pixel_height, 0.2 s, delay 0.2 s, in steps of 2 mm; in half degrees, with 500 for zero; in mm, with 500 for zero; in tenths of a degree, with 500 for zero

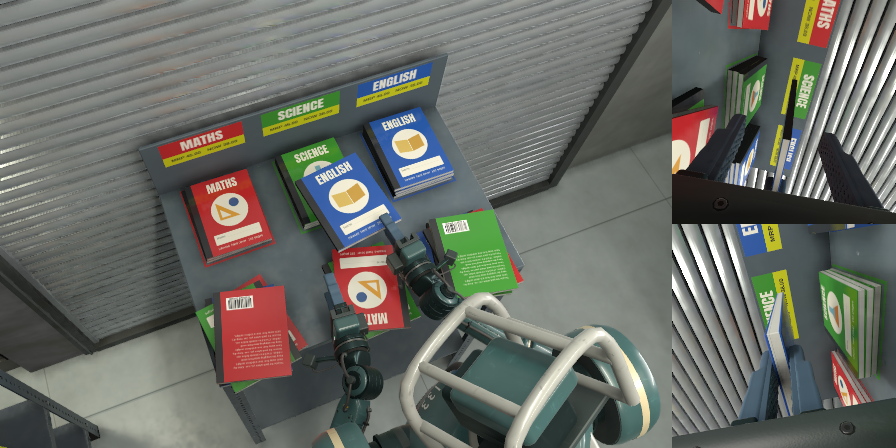R 130 1277 642, -48 6 88, 5 100 -4, 12. L 12 1281 491, -30 13 95, -2 -99 13, 66. Base. Camera 2302, 2 90 45, 100 -2 0

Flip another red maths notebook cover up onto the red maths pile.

R411187517487515491488 L286314505474487481500 B500500500
